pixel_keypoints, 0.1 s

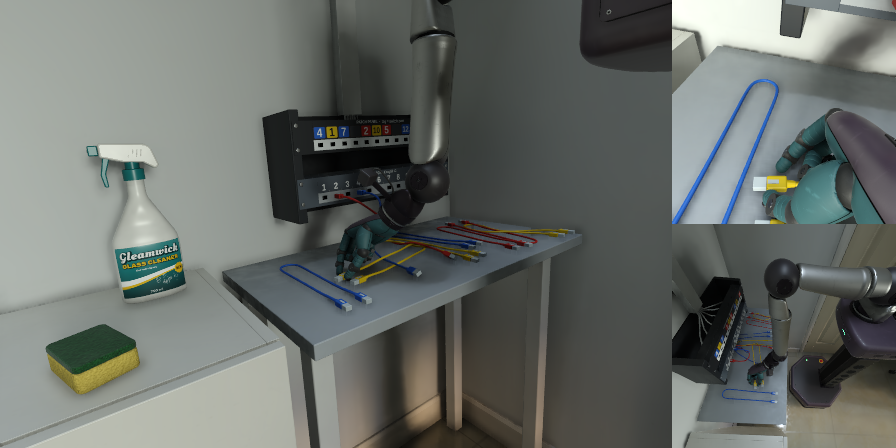R 18 95 710, -38 92 -5, -46 -14 88, 10, tips 16 29 124, 16 64 125, 6 44 74, -10 40 66, -22 40 59. Base. Camera 1031, -8 -98 -20

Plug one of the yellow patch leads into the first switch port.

R530490499512575502505570495t499504500i500497500m500500499r500500500l500500499 B500500500
